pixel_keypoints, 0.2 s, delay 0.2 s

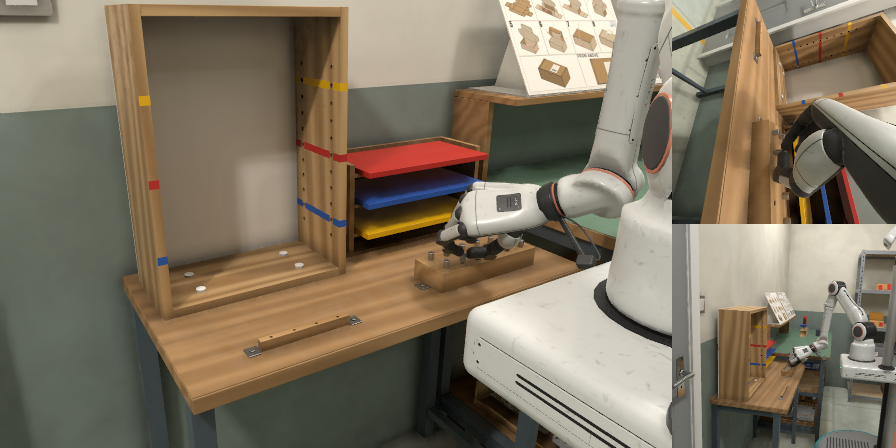R 241 56 1070, -20 48 85, -97 -20 -11, 0, tips 25 53 154, 26 80 157, 9 62 100, -14 57 89, -30 57 80. Base. Camera 480, 0 -94 -35

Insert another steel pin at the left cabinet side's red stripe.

R644469488618522486609517485t500501500i501499500m500500500r500501499l500500500 B500500500
